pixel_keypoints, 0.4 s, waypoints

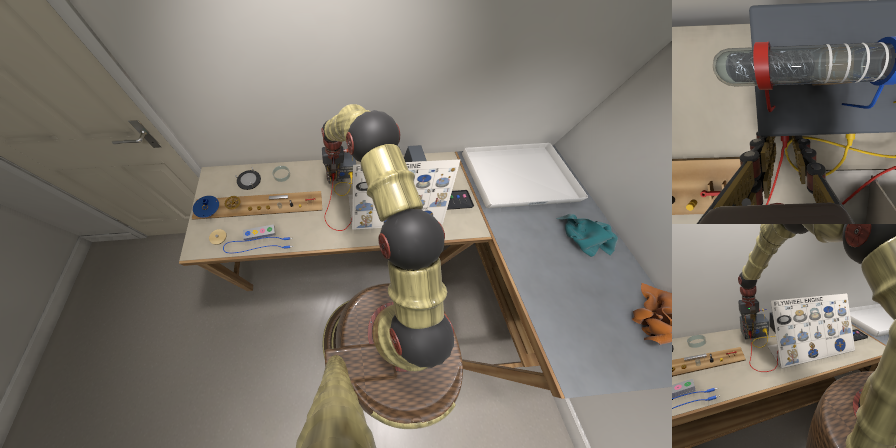R -14 -228 1096, -1 45 89, 100 -8 5, 24. Base. Camera 928, 0 -45 -89

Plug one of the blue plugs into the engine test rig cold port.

R496400484490427485502426486 B501500500
